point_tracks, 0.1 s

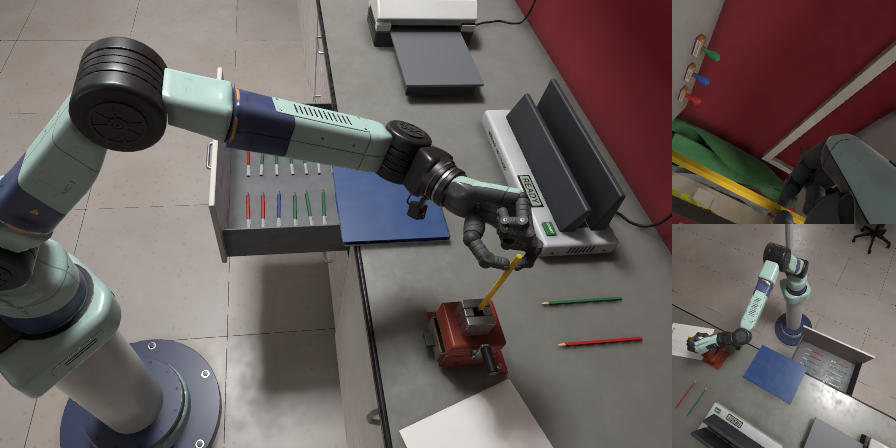R 229 59 599, 9 82 -56, 99 -10 2, 0, tips 17 36 106, 19 54 108, 6 45 64, -10 42 57, -22 41 52. Camera 1044, 7 -59 -81
0: (488.4, 195.5, 0.666)
1: (506.8, 270.4, 0.598)
2: (522.3, 268.7, 0.599)
3: (0.017, 0.036, 0.106)
4: (0.019, 0.054, 0.108)
5: (0.006, 0.045, 0.064)
6: (-0.010, 0.042, 0.057)
7: (-0.022, 0.041, 0.052)

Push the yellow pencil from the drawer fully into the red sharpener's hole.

0: (487.0, 198.1, 0.671)
1: (505.1, 272.6, 0.603)
2: (520.7, 271.0, 0.603)
3: (0.019, 0.039, 0.104)
4: (0.020, 0.050, 0.106)
5: (0.006, 0.044, 0.065)
6: (-0.011, 0.042, 0.057)
7: (-0.021, 0.041, 0.052)
